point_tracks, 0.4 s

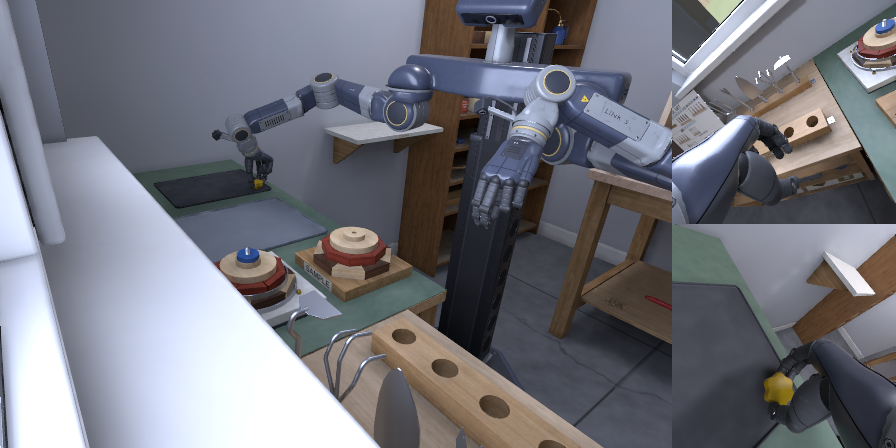R -273 -146 1493, -4 91 42, 38 -38 85, 35, tips 15 21 124, 24 72 126, 6 71 125, -9 40 60, -21 40 54. L 272 -14 766, -4 91 42, 67 -29 69, 30, tips 15 -24 124, 24 -69 125, 7 -70 125, -10 -40 66, -22 -39 59. Base. Camera 533, 4 -91 -42
0: (254.3, 146.4, 1.442)
1: (251.4, 183.1, 1.469)
2: (259.9, 178.3, 1.516)
3: (0.015, 0.021, 0.124)
4: (0.024, 0.072, 0.126)
5: (0.006, 0.071, 0.125)
6: (-0.009, 0.040, 0.060)
7: (-0.021, 0.040, 0.054)
10: (502.8, 148.7, 0.715)
11: (494.9, 211.4, 0.783)
12: (482.9, 219.3, 0.748)
13: (0.015, -0.024, 0.124)
14: (0.024, -0.069, 0.125)
15: (0.007, -0.070, 0.125)
16: (-0.010, -0.040, 0.066)
17: (-0.022, -0.039, 0.059)
base: (0.000, 0.000, 0.000)

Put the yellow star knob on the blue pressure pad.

0: (254.1, 139.9, 1.427)
1: (252.3, 176.4, 1.460)
2: (258.2, 173.1, 1.494)
3: (0.018, 0.053, 0.114)
4: (0.022, 0.053, 0.121)
5: (0.006, 0.055, 0.119)
6: (-0.010, 0.041, 0.057)
7: (-0.021, 0.040, 0.053)
10: (502.7, 148.6, 0.715)
11: (494.8, 211.3, 0.783)
12: (482.8, 219.3, 0.748)
13: (0.015, -0.025, 0.124)
14: (0.024, -0.070, 0.125)
17: (-0.021, -0.039, 0.059)
